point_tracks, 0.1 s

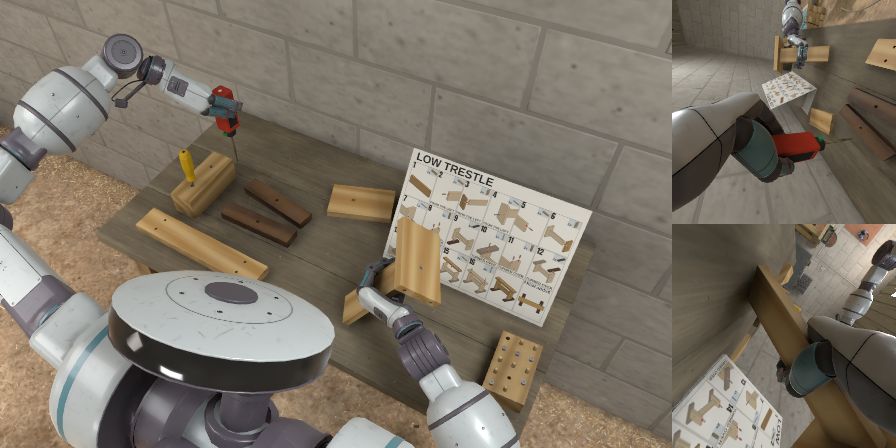R 118 95 1339, 24 -74 63, -97 -17 18, 0, tips 25 55 148, 30 69 152, 7 46 146. L -268 -280 1383, 48 1 88, -78 -46 43, 35, tips 19 -29 153, 24 -84 153, 4 -84 153. Base. Camera 1222, -4 -64 -77
0: (376.0, 307.4, 1.264)
1: (390.6, 265.0, 1.338)
2: (382.0, 263.5, 1.341)
3: (0.025, 0.055, 0.148)
4: (0.030, 0.069, 0.152)
5: (0.007, 0.046, 0.146)
10: (186.8, 95.0, 1.278)
11: (214.4, 101.1, 1.395)
12: (230.4, 109.7, 1.371)
13: (0.019, -0.029, 0.153)
14: (0.024, -0.084, 0.153)
15: (0.004, -0.084, 0.153)
base: (0.000, 0.000, 0.000)

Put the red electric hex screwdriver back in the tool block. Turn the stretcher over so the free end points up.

0: (377.0, 308.7, 1.265)
1: (391.0, 265.7, 1.338)
2: (382.4, 264.4, 1.342)
3: (0.022, 0.084, 0.132)
4: (0.029, 0.041, 0.138)
5: (0.007, 0.045, 0.146)
10: (175.5, 92.2, 1.315)
11: (206.2, 100.0, 1.428)
12: (216.9, 106.4, 1.410)
13: (0.026, -0.080, 0.132)
14: (0.029, -0.048, 0.139)
15: (0.005, -0.069, 0.148)
